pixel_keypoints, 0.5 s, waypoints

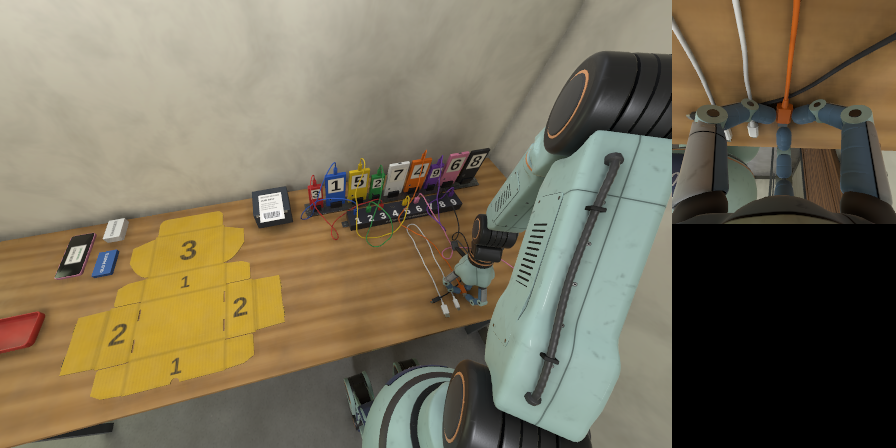R 373 202 748, 6 74 67, 97 11 -21, 20, tips 0 -18 132, 16 9 132, -16 9 133. Base. Camera 1509, 0 -58 -82

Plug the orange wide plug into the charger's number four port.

R639566498621601502629602508t500505498i494496497m506496496 B500500500
